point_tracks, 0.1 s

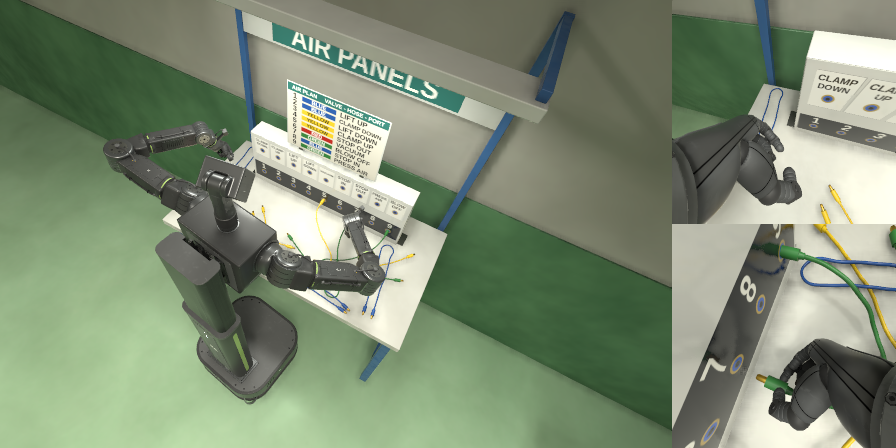R 56 2 1663, -39 -29 87, 51 72 47, 4, tips 15 25 92, 15 47 93, 6 38 53, -9 36 47, -18 35 43. L -452 -286 1577, 47 71 52, 19 50 -85, 14, tips 14 -21 90, 14 -58 92, 5 -37 62, -8 -34 55, -18 -33 50. Base. Camera 2212, 10 -58 -81
0: (358.6, 231.5, 1.559)
1: (345.7, 221.6, 1.658)
2: (348.2, 225.3, 1.669)
3: (0.015, 0.025, 0.092)
4: (0.015, 0.047, 0.093)
5: (0.006, 0.038, 0.053)
6: (-0.009, 0.036, 0.047)
7: (-0.018, 0.035, 0.043)
10: (214.7, 135.1, 1.514)
11: (232.1, 159.3, 1.563)
12: (232.6, 156.7, 1.591)
13: (0.014, -0.021, 0.090)
14: (0.014, -0.058, 0.092)
15: (0.005, -0.037, 0.062)
16: (-0.008, -0.034, 0.055)
17: (-0.018, -0.033, 0.050)
base: (0.000, 0.000, 0.000)

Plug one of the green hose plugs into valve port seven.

0: (359.9, 229.4, 1.566)
1: (347.3, 220.0, 1.667)
2: (349.4, 223.1, 1.676)
3: (0.017, 0.046, 0.077)
4: (0.021, 0.023, 0.072)
10: (214.6, 135.2, 1.514)
11: (232.1, 159.4, 1.562)
12: (232.5, 156.7, 1.591)
13: (0.014, -0.020, 0.090)
15: (0.005, -0.037, 0.061)
16: (-0.008, -0.034, 0.056)
17: (-0.017, -0.033, 0.050)
